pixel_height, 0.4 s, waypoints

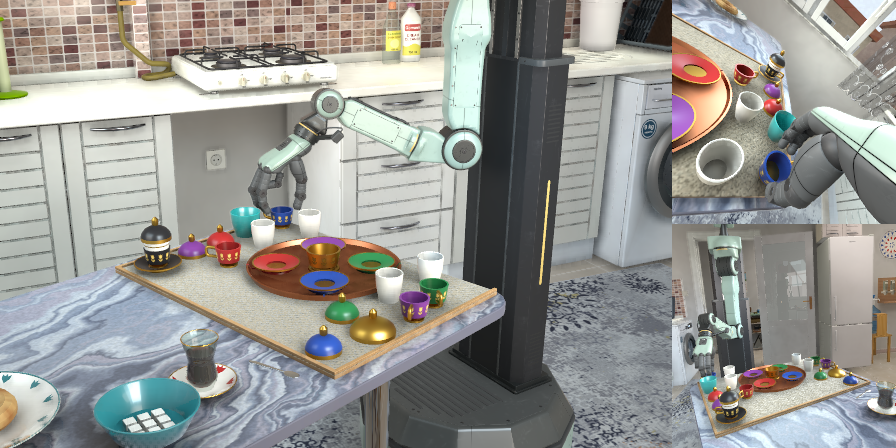R -131 607 1871, -1 100 0, -93 -1 -37, 59, tips 20 17 149, 30 95 150, 8 95 150, -13 49 80. Base. Camera 671, 0 33 94, 100 0 0

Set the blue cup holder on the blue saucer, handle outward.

R280208053500500500479t500513500i500488500m500488500r500500500 B500500500
